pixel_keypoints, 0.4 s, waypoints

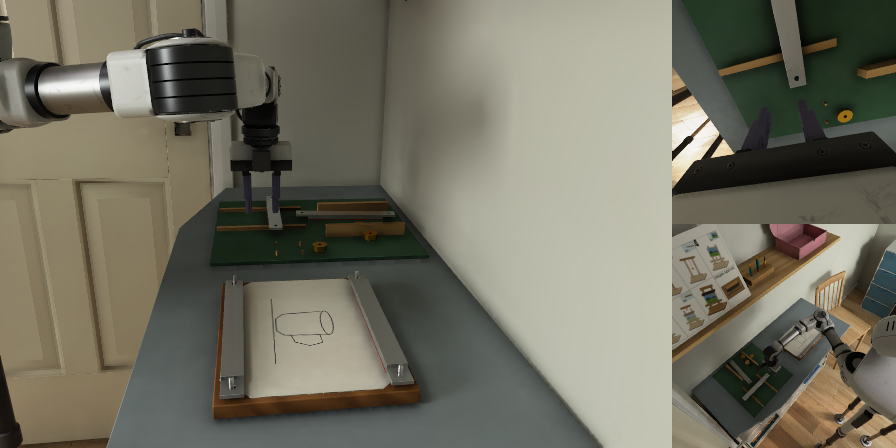R -140 -34 1049, -2 95 32, 99 -2 14, 38. Base. Camera 402, 2 -94 -34

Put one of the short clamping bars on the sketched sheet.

R436365644423447641450446639 B500500500
